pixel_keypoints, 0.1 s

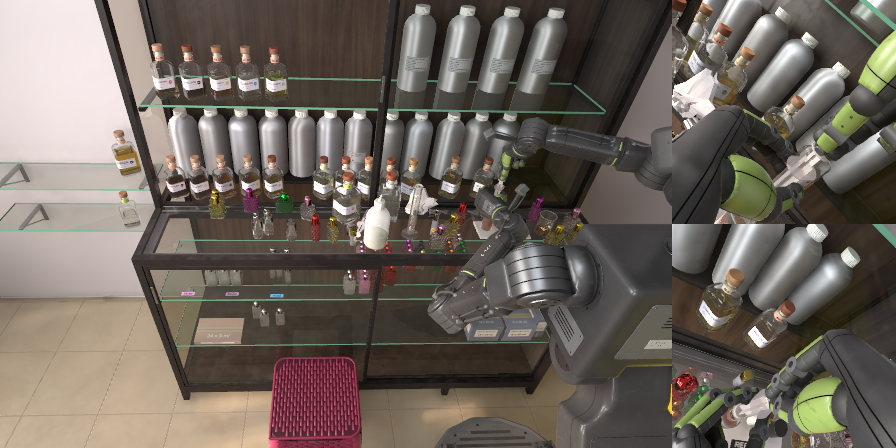R 505 -146 1298, -4 77 64, 23 -61 76, 0, tips 15 42 124, 24 50 125, 6 51 125, -10 41 60, -22 40 55. L 500 -100 1334, 56 -30 77, 81 39 -44, 15, tips 15 -31 125, 24 -60 126, 7 -60 125, -10 -43 56, -22 -41 51. Base. Camera 913, 3 -77 -64

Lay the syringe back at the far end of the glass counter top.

R675377503664432503664427503t500504499i499498499m500498499r500500500l501500499 L647466500662453502655449497t504476492i498512496m499509496r500500500l500500500 B500500500
